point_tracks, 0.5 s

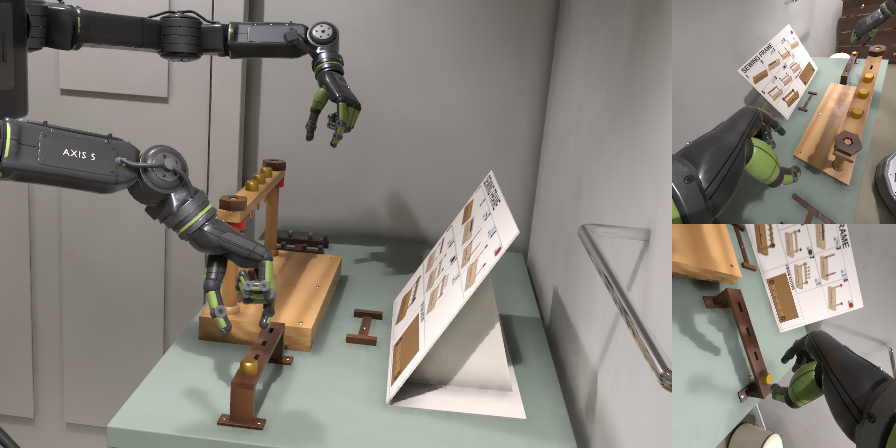R -120 128 1153, 10 99 -10, 92 -5 40, 22, tips 15 21 124, 15 73 125, 6 44 74, -10 40 66, -21 39 59. L -26 -171 1731, -31 95 2, -68 -23 70, 37, tips 15 -11 124, 15 -82 125, 6 -44 74, -10 -40 66, -21 -39 59. Base. Camera 547, 7 -96 -25
0: (236.1, 229.9, 1.166)
1: (228.5, 321.6, 1.145)
2: (259.4, 318.6, 1.162)
3: (0.015, 0.021, 0.124)
4: (0.015, 0.073, 0.125)
5: (0.006, 0.044, 0.074)
6: (-0.010, 0.040, 0.066)
7: (-0.021, 0.039, 0.059)
10: (340.7, 78.8, 1.729)
11: (312.4, 134.3, 1.751)
12: (331.4, 139.0, 1.711)
13: (0.015, -0.011, 0.124)
14: (0.015, -0.082, 0.125)
15: (0.006, -0.044, 0.074)
16: (-0.010, -0.040, 0.066)
17: (-0.021, -0.039, 0.059)
base: (0.000, 0.000, 0.000)

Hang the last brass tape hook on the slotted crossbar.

0: (237.1, 238.9, 1.165)
1: (228.9, 330.8, 1.143)
2: (259.7, 327.9, 1.160)
10: (340.6, 78.7, 1.729)
11: (312.3, 134.2, 1.751)
12: (331.3, 138.9, 1.711)
17: (-0.021, -0.040, 0.059)
